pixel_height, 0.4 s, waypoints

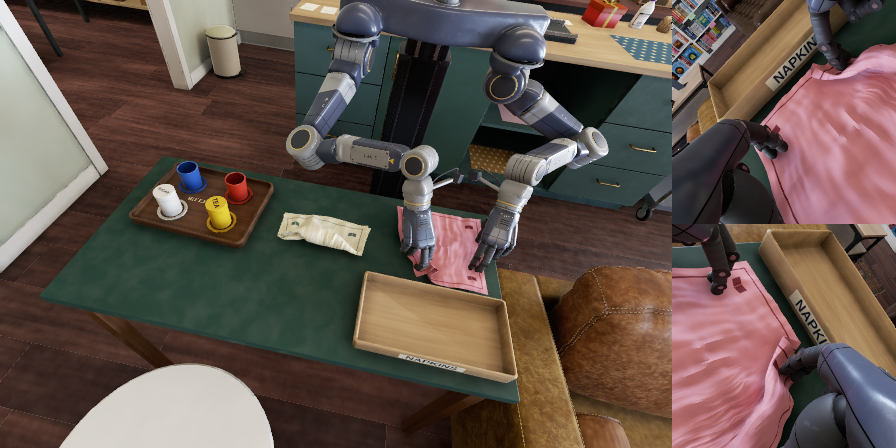R 250 645 474, -5 98 18, 27 19 -94, 87, tips 15 -4 125, 24 98 125, 7 98 125, -10 40 66, -21 39 59. L 428 656 473, 0 100 -1, 38 1 92, 86, tips 15 4 124, 24 -97 126, 7 -97 125, -10 -40 66, -21 -39 60. Base. Camera 670, 6 77 64, 100 -8 0

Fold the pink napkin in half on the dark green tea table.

R405247022500510500499t500500500i500499500m498500501r500501499l500500500 L476252012501499500501t501500500i500500500m500499500r500499499l500500500 B500500500
